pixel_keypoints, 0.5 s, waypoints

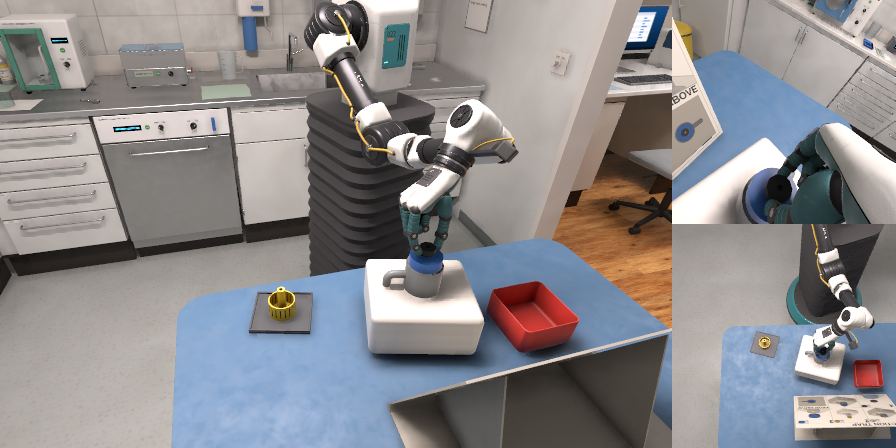R 162 39 728, 8 93 35, -92 20 -33, 13, tips 15 26 124, 15 65 125, 7 44 69, -10 40 61, -21 39 55. Base. Camera 623, 2 -84 -55

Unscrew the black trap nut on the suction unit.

R604443464589527502591537494t501514496i502484495m500500494r500501496l500501496 B500500500
